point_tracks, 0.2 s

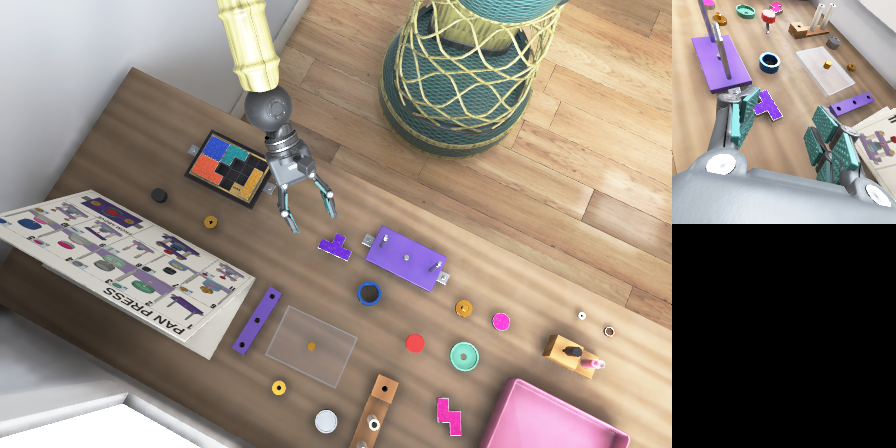R -50 -18 1060, 31 84 44, -92 39 -10, 69. Camera 1933, 0 -22 -98
0: (288.9, 160.5, 1.007)
1: (330.3, 205.3, 1.065)
2: (289.5, 222.6, 1.056)

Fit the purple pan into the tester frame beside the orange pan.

0: (287.6, 170.0, 1.003)
1: (334.8, 207.2, 1.064)
2: (297.6, 231.3, 1.052)
